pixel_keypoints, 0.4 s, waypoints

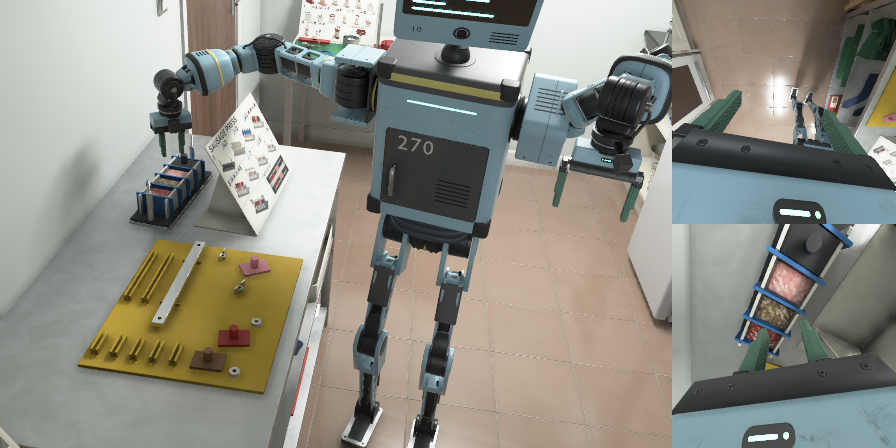R -485 -217 2053, -7 84 54, 88 -21 44, 42. L 468 -32 1272, -7 84 53, -94 -23 24, 110. Base. Camera 1130, 7 -84 -54

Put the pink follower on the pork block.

R324341450317403449337396454 L770387501716463501788487501 B500500500
